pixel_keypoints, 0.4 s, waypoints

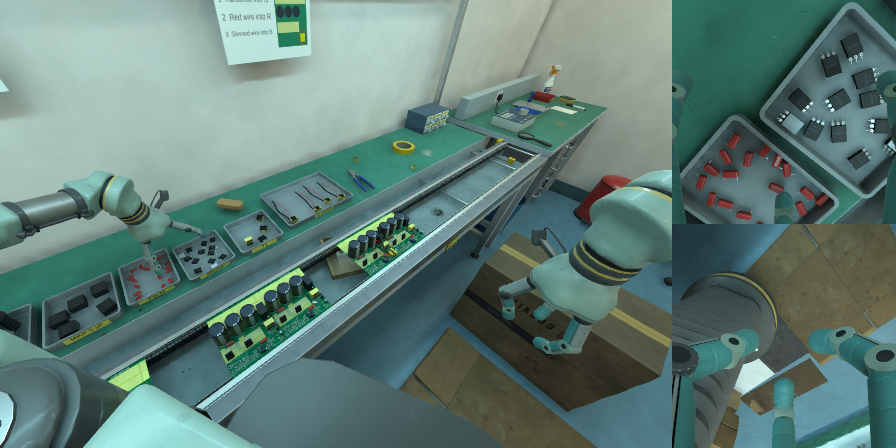R 328 165 427, -2 73 68, 87 35 -35, 45, tips 0 -31 146, 26 15 146, -27 15 147. L -472 57 734, 1 52 85, 93 -32 18, 142, tips 0 82 147, 71 -41 147, -72 -41 147. Base. Head 22 42. Camera 681, 3 -73 -68

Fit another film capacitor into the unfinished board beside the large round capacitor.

R740583501673632499713658503t500499500i501501500m500501500 L311498508367517506309544507i500500500m500500500 B499500500 E500500
